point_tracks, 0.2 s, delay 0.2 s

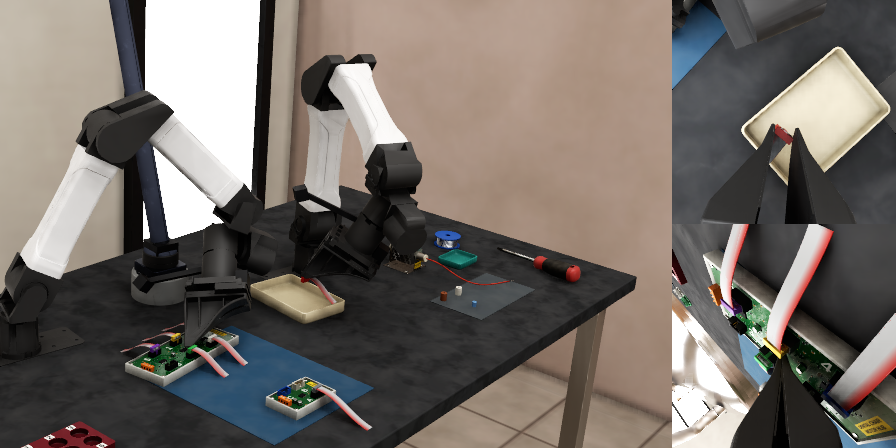R -232 183 1679, 2 87 -50, 8 50 86, 0. L -48 79 1829, -55 77 33, 14 -31 94, 16. Camera 779, 7 -94 -34
0: (191.6, 271.4, 1.739)
1: (186.6, 336.6, 1.670)
2: (189.1, 341.7, 1.688)
10: (345.5, 215.0, 1.789)
11: (308.7, 265.2, 1.846)
12: (305.3, 272.7, 1.812)

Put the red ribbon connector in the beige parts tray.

0: (191.6, 271.4, 1.739)
1: (186.6, 336.5, 1.670)
2: (189.1, 341.6, 1.688)
10: (316.3, 207.6, 1.837)
11: (288.4, 259.2, 1.898)
12: (283.0, 263.8, 1.875)
